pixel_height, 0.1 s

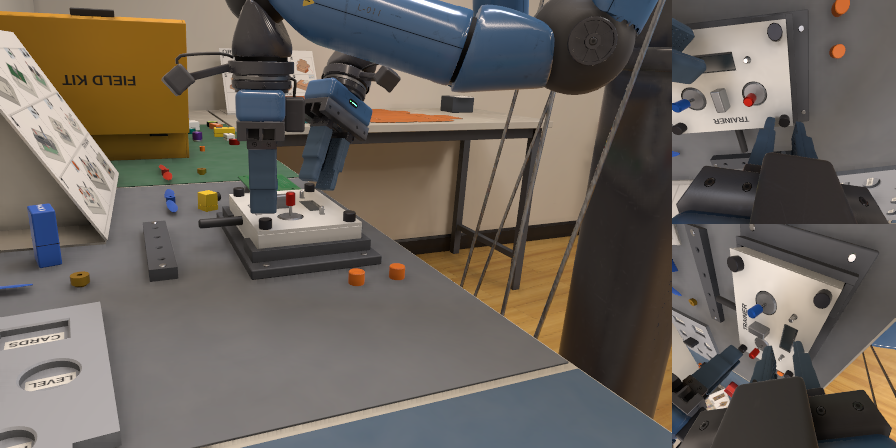R -20 155 702, -24 86 -45, 62 49 61, 25. L -79 157 588, 0 100 0, 9 0 -100, 24. Base. Camera 238, 1 30 95, 100 -3 0

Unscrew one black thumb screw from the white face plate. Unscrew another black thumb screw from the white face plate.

R315174084504526482500 L263198081 B500500500
